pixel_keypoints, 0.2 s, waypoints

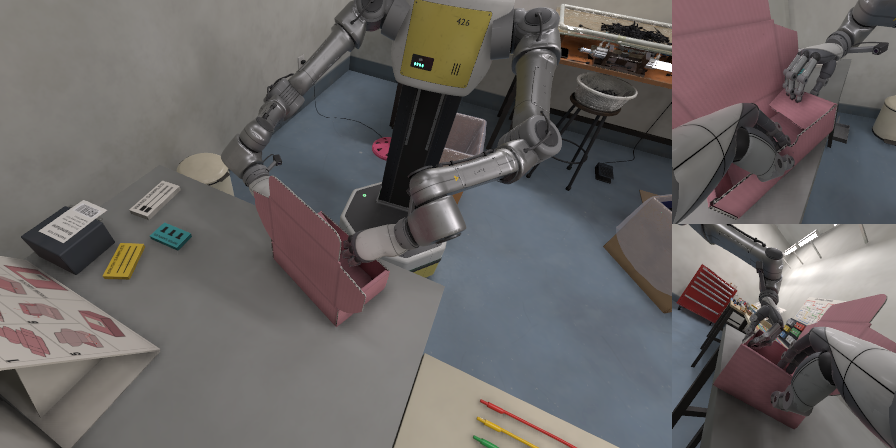R -97 16 825, 32 89 31, 55 9 -83, 37, tips 15 27 134, 25 79 135, 6 80 135, -11 80 131. L 49 63 810, -21 32 92, 94 -18 28, 0, tips 17 -43 133, 25 -60 135, 7 -55 134, -11 -54 131. Base. Camera 1484, 6 -67 -74

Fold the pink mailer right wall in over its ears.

R445444491455509501465516512t500505498i499496500m500498500r500494500 L534519509523539508516541508t491473488i497516493m499507496r500499500 B500500500
